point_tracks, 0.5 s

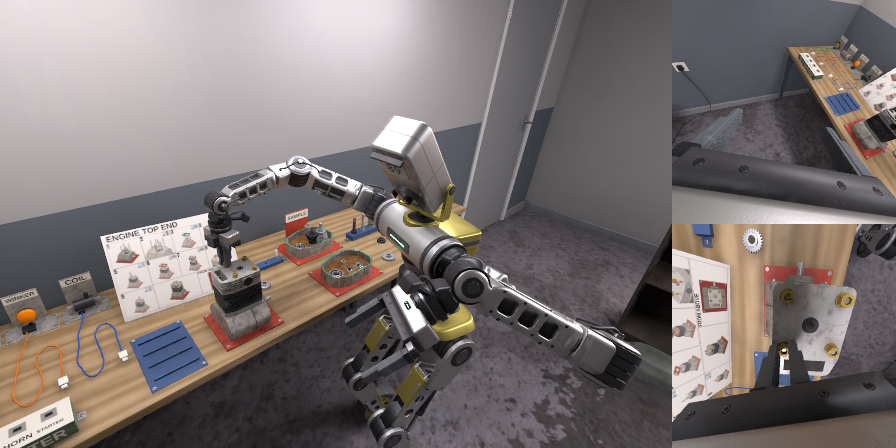R -353 122 1137, -4 88 47, 84 29 -47, 13. L 43 210 613, -82 55 12, -19 -47 86, 110. Base. Camera 893, 4 -88 -47
0: (220.1, 228.3, 1.081)
1: (220.8, 259.5, 1.145)
2: (227.9, 263.0, 1.129)
10: (419.6, 308.4, 0.598)
11: (351.2, 318.5, 0.669)
12: (370.4, 377.0, 0.557)
base: (0.000, 0.000, 0.000)

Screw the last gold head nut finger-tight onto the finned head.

0: (220.1, 228.2, 1.081)
1: (218.9, 258.9, 1.147)
2: (230.0, 263.6, 1.127)
10: (419.6, 308.5, 0.598)
11: (351.2, 318.5, 0.669)
12: (370.4, 377.1, 0.557)
